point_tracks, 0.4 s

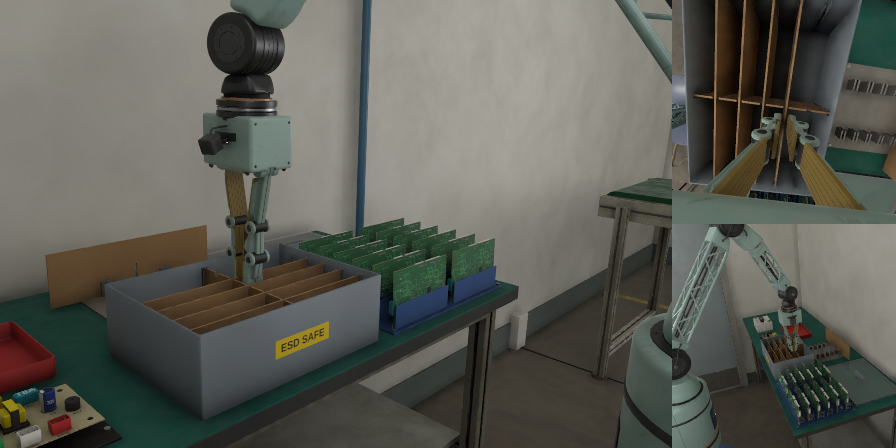R -140 70 940, -3 97 24, -72 -19 67, 12. Base. Camera 1160, 2 -97 -24
0: (246.3, 192.7, 0.911)
1: (253.0, 269.7, 0.929)
2: (240.4, 264.8, 0.951)
base: (0.000, 0.000, 0.000)

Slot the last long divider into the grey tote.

0: (243.4, 172.6, 0.906)
1: (250.3, 250.4, 0.925)
2: (237.7, 246.0, 0.946)
